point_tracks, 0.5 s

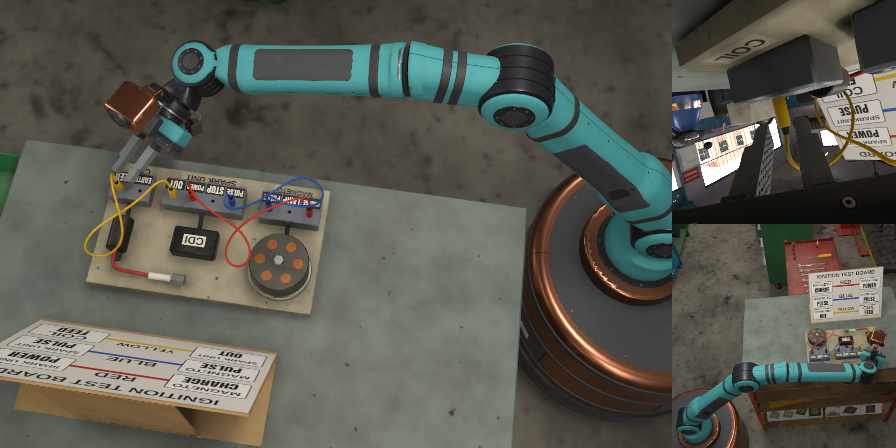R -372 -94 1504, -59 81 2, 78 58 -23, 21. Base. Camera 1436, 1 -39 -92
0: (164.6, 115.4, 1.501)
1: (116.5, 163.7, 1.508)
2: (133.1, 176.7, 1.499)
base: (0.000, 0.000, 0.000)

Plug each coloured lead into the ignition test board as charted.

0: (206.3, 54.0, 1.473)
1: (161.2, 107.2, 1.483)
2: (179.4, 118.9, 1.474)
